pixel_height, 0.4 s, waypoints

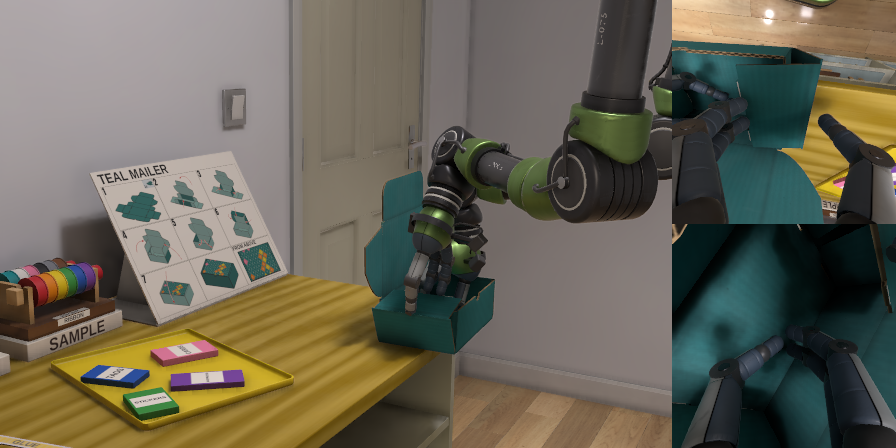R 170 456 1444, -49 83 -28, -80 -55 -25, 2, tips 0 -9 144, 12 10 146, -12 9 146. L 145 384 1322, -10 98 18, -49 11 -86, 77, tips 0 47 145, 12 -48 147, -12 -46 146. Base. Camera 478, 0 20 98, 100 -1 0

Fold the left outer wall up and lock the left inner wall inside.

R429320010500500499533t500468507i500500500m500500500 L422301082522501484493t500496500i500503500m500503500 B500500500
